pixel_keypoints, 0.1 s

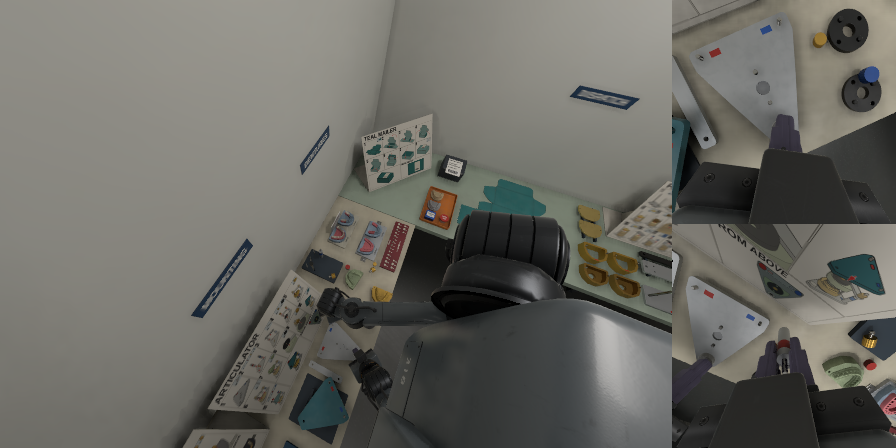R -16 336 860, 0 48 88, -33 -83 45, 17. L 78 488 845, -21 13 97, 86 -45 25, 0. Base. Camera 1018, 0 -48 -88

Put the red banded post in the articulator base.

R489645469492653477490645469 L531714504523687505516694502 B500500500
